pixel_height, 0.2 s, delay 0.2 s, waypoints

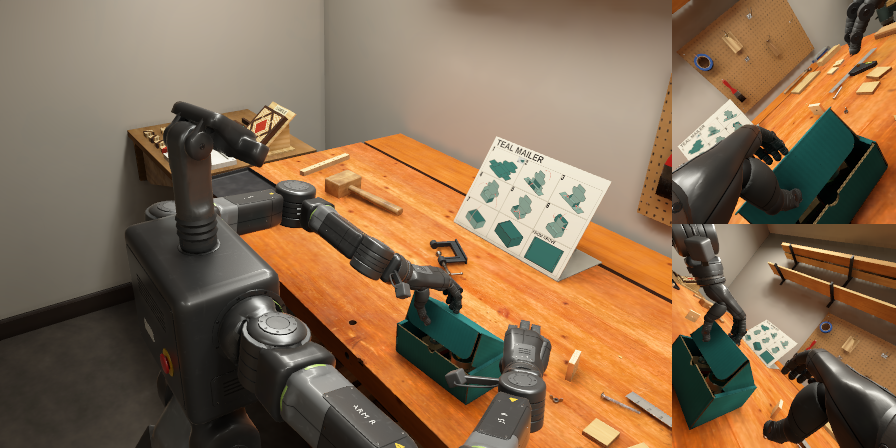R 323 749 897, 20 78 60, 24 -63 74, 70, tips 15 4 124, 21 89 125, 4 89 126, -13 90 121, -28 91 108. L 225 792 1099, 27 96 8, -92 29 -28, 50, tips 15 -14 125, 21 -79 125, 4 -78 125, -12 -79 122, -27 -81 109. Base. Camera 934, 0 46 89, 100 0 0

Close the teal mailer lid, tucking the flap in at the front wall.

R518368191493500503501t500501500i500500500m500500500r500500500l501501499 L436319126505500486499t500499500m500500500r500500500l499500500 B500500500
